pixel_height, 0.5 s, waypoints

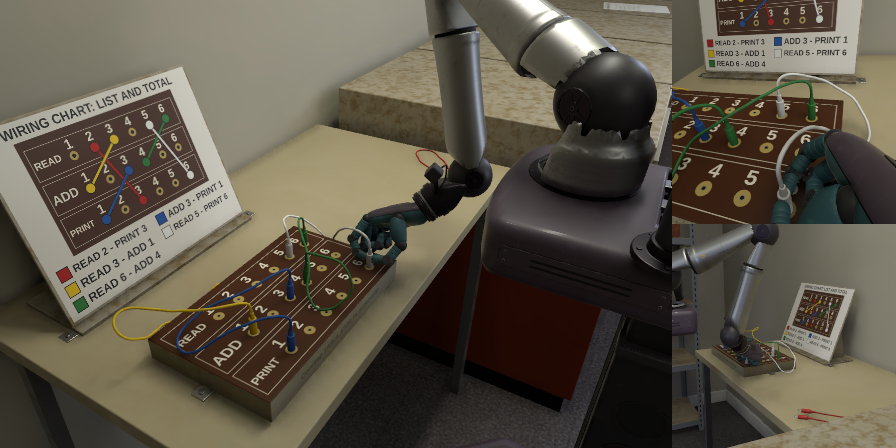R 57 564 782, -36 74 -57, -85 0 53, 1, tips 19 35 105, 20 58 108, 7 45 63, -10 43 56, -22 42 51. Base. Camera 612, 0 52 85, 100 0 0

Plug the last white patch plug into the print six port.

R366263050500500499499t500515492i502485492m500500500r500499500l500500500 B500500500
